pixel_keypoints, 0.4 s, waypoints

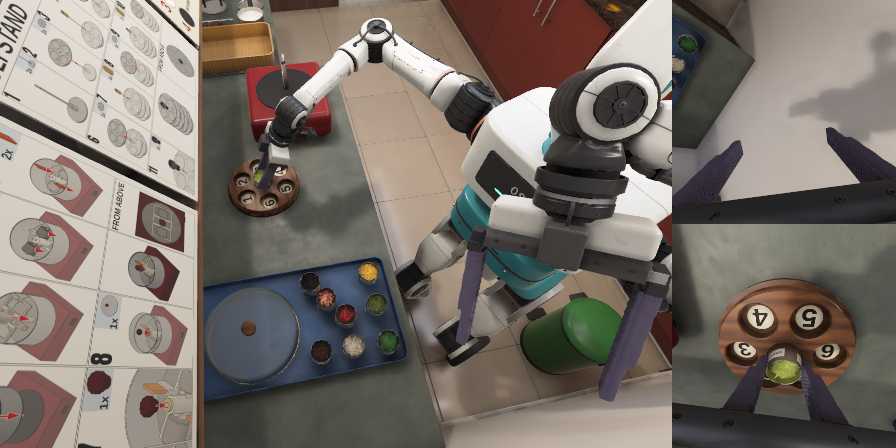R -222 -138 1043, -43 52 74, 19 85 -49, 49. L 212 143 381, -5 94 33, 83 22 -51, 128. Base. Camera 884, 2 -50 -86

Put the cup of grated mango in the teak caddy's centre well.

R437389500424414503426445498 L719543500 B500500500
